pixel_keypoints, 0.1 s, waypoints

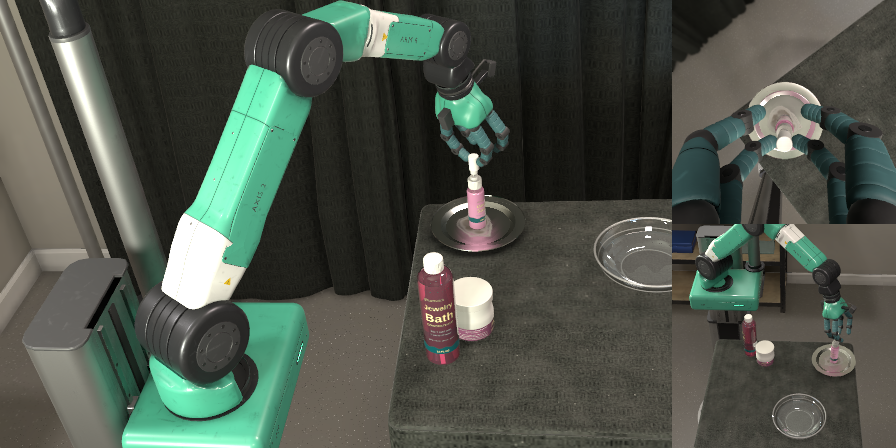R 247 -129 1562, 35 60 71, 70 33 -63, 34, tips 18 -25 147, 18 25 146, -18 15 148, -18 -15 148. Camera 1001, -15 -80 -58

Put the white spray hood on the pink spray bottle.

R623323504630389503652401505t500500500i500500500m500489496r500511496
